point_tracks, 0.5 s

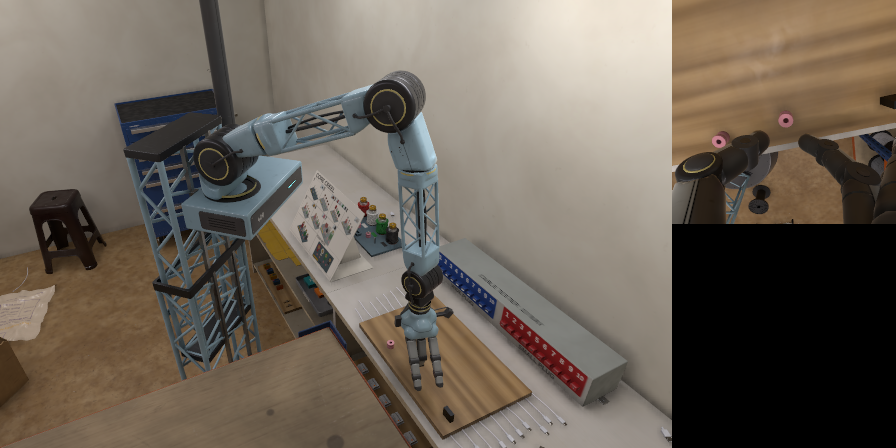R 228 375 1380, 2 84 54, 17 53 -83, 34, tips 0 -29 176, 30 125 157, 0 28 178, -30 125 157. Base. Camera 1156, -2 -85 -53
0: (416.4, 321.5, 1.315)
1: (410.5, 344.6, 1.402)
2: (416.1, 358.5, 1.358)
3: (0.000, -0.029, 0.176)
4: (0.030, 0.125, 0.157)
5: (0.000, 0.028, 0.178)
6: (-0.030, 0.125, 0.157)
base: (0.000, 0.000, 0.000)

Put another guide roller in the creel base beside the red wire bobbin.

0: (415.5, 331.6, 1.331)
1: (409.9, 354.0, 1.418)
2: (415.4, 368.0, 1.373)
